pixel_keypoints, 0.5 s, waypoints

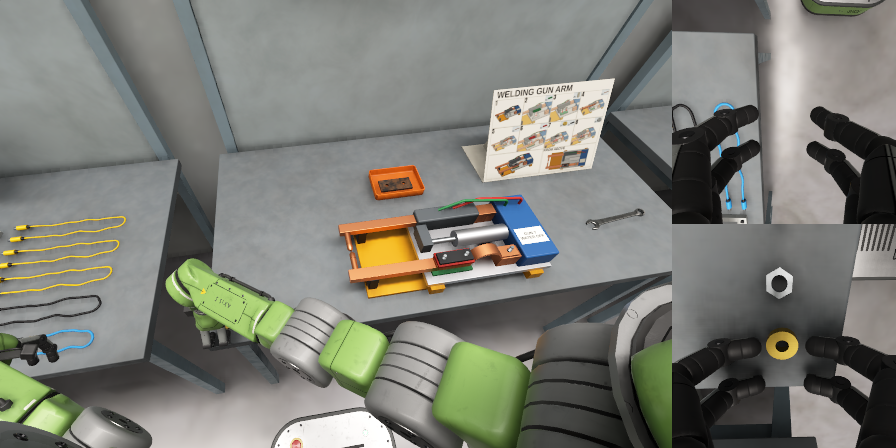R -299 265 830, -7 60 80, 17 80 -58, 34, tips 18 -25 131, 18 25 131, -18 25 130, -18 -25 130. L -566 287 599, 0 58 81, 16 80 -57, 45, tips 19 31 146, 18 -31 146, -18 -31 147, -18 31 146. Base. Head -9 54. Camera 820, 0 -58 -81

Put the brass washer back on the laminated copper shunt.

R374625503386638499385662507t500506500i500495500m500495500r500505500 L146704500193757497208696502i500499500m500499500r500500500 B500500500
